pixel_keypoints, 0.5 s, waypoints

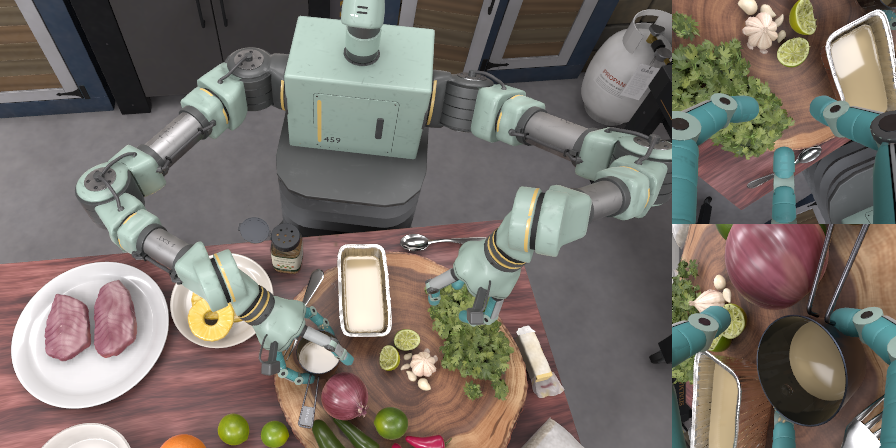R -17 224 950, 66 59 46, -63 10 77, 81, tips 0 -52 147, 41 22 146, -41 24 147. L 187 118 886, -28 52 81, -95 -5 -29, 45, tips 0 30 147, 26 -15 146, -27 -15 147. Camera 1019, 2 -51 -86

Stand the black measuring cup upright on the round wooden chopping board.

R440642502507698507475692498t500496499i472508494m529503494 L653558500598609501633610499t500501500i500500500m500500500
